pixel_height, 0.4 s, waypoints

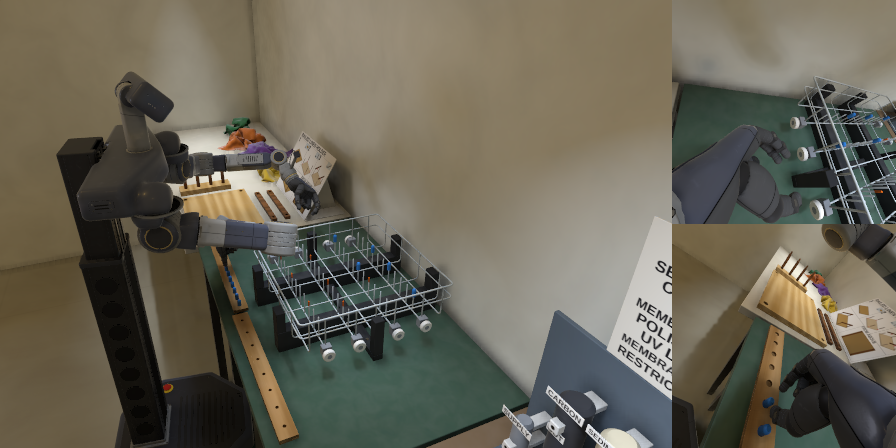R -389 928 1441, -2 100 9, -16 -9 98, 10, tips 15 29 125, 15 65 125, 7 43 74, -10 40 66, -22 40 59. L -107 815 1620, 4 47 -88, -86 -43 -27, 46, tips 14 -16 124, 23 -77 125, 6 -78 125, -10 -40 66, -22 -39 59. Base. Camera 986, 0 48 88, 100 0 0

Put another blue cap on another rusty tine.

R225263041500500500501t500499500i500501500m499500500r500500500l500500499 L306208171500500500501t500500500i500500500m500500500r500500500l500500500
